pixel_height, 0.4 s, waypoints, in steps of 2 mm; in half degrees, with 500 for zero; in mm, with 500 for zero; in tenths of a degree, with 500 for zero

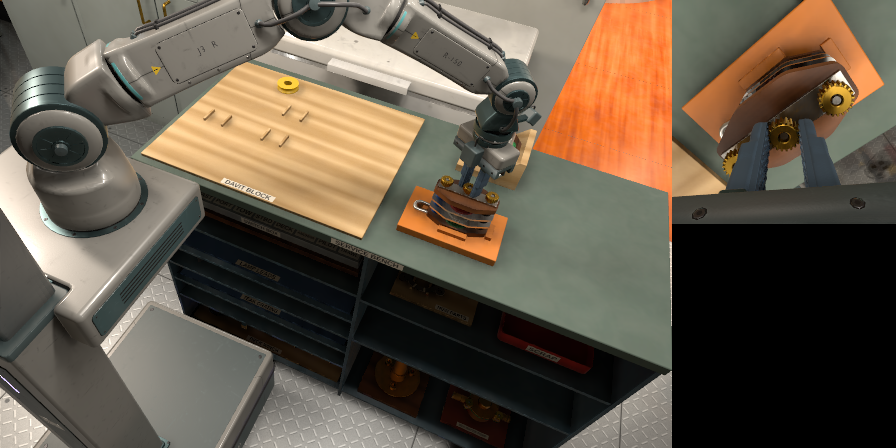R 312 655 675, 0 100 0, 54 0 -84, 22. Base. Camera 1585, 6 76 65, 100 -7 0

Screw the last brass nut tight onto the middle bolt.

R470185466500516500511 B500500500
